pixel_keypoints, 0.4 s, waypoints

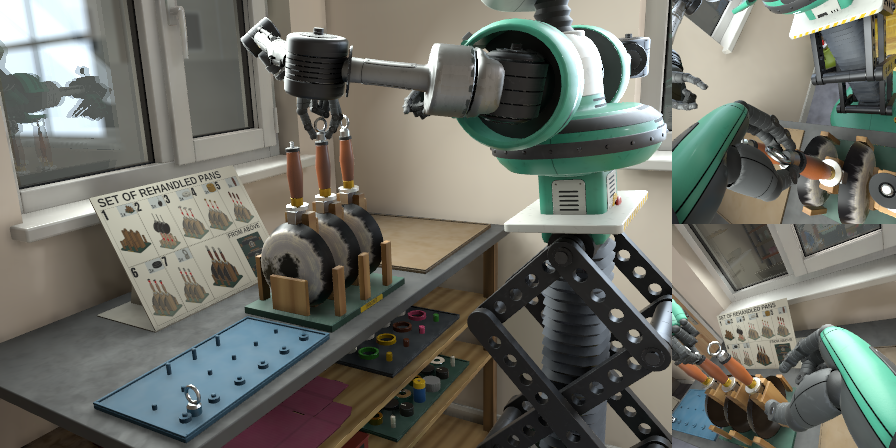R 192 -271 1450, -47 67 -58, -82 -10 56, 21, tips 14 22 125, 15 72 126, 6 43 74, -10 40 66, -22 39 59. L -34 -190 1269, 5 96 27, -99 9 -12, 14, tips 16 -34 124, 24 -63 125, 6 -62 125, -10 -43 56, -22 -42 51. Base. Camera 490, -6 -97 -25

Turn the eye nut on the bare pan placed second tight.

R598289500587329500572329500t500500500i500500500m500500500r500500500l500501500 L479275502474364500493362501t500504500i500496500m500496500r500500500l500500500 B500500500
